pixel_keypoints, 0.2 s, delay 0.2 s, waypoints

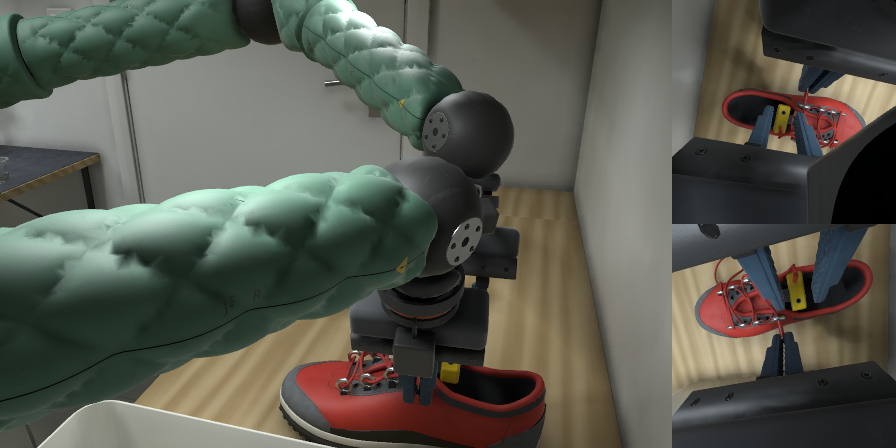R 78 157 556, 8 78 62, 97 8 -22, 4. L 117 121 591, -6 100 6, -96 -8 25, 30. Base. Camera 467, -1 -92 -38

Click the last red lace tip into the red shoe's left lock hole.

R581612499570741499590744501 L622517508589688508639697508 B500500500
